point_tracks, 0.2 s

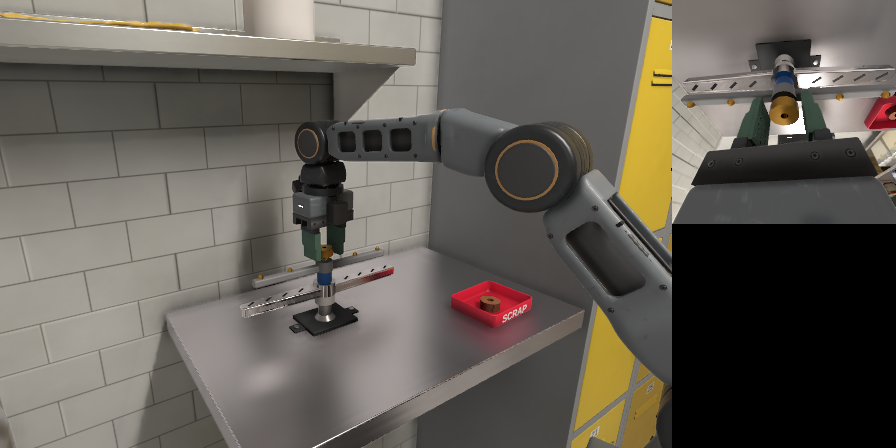R -22 44 753, 0 96 29, 77 -18 61, 41. Base. Camera 400, -1 -96 -29
0: (322.2, 181.5, 0.718)
1: (309.2, 251.7, 0.734)
2: (336.0, 244.2, 0.771)
base: (0.000, 0.000, 0.000)

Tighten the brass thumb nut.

0: (322.2, 181.6, 0.719)
1: (318.3, 249.2, 0.747)
2: (327.4, 246.6, 0.759)
